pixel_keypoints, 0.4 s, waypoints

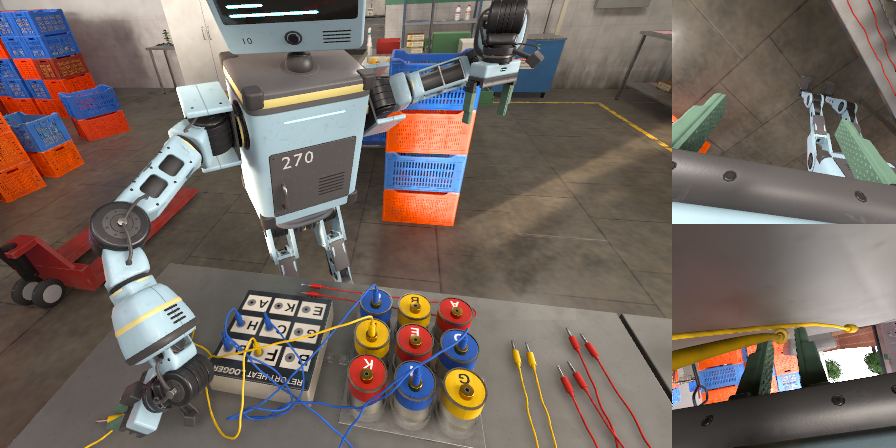R -445 393 671, -81 50 29, 7 59 -81, 22. L 375 -277 826, 4 82 58, -89 29 -35, 110. Base. Camera 710, -4 -81 -58

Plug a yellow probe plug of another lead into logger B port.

R325741523 L658257500 B500500500
